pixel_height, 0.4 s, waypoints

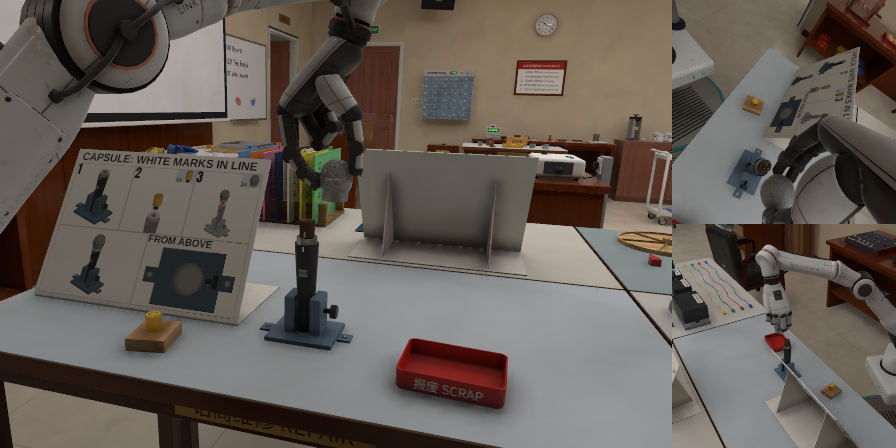R -3 97 759, 31 94 -14, -87 34 35, 44, tips 22 30 177, 34 95 179, 8 96 178, -14 61 79, -31 60 72. Camera 364, 1 23 97, 100 -3 0

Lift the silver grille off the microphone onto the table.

R361199221499558498485t502517497i499490498m500493498r500500500l501500500
